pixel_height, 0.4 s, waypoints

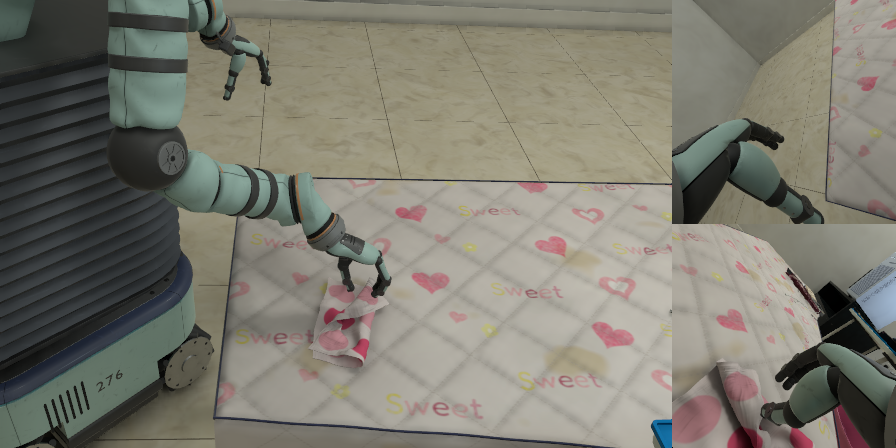R 85 745 830, 10 99 -2, 98 -10 -19, 29, tips 13 19 105, 18 60 105, 3 60 105. L -139 561 1176, 0 100 0, -67 0 -74, 81, tips 13 10 103, 18 -89 104, 3 -89 105. Camera 812, 3 60 80, 100 -5 0

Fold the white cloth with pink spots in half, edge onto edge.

R368285066504507513509t500493500i500507500m500507500 L246086252
